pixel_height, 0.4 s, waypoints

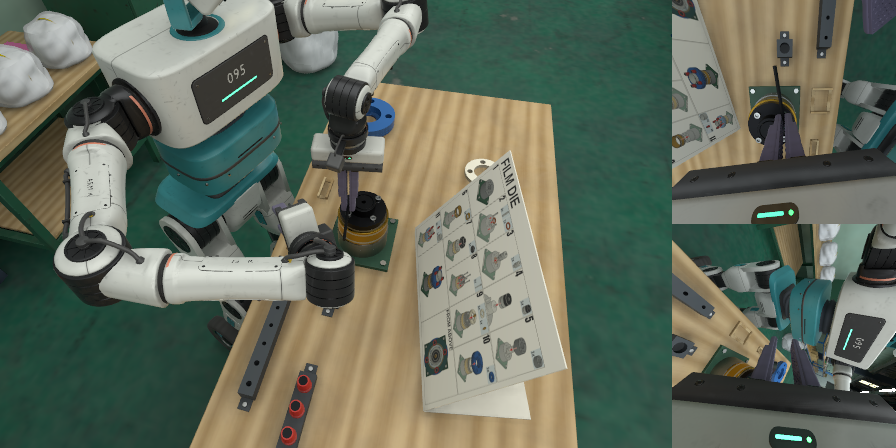R -112 591 474, -36 50 79, -21 -86 45, 26. L 9 665 570, 0 100 0, -99 0 12, 5. Base. Camera 824, -2 79 61, 100 3 0

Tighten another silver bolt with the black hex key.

R282217233 L348200165500502500495 B500500500
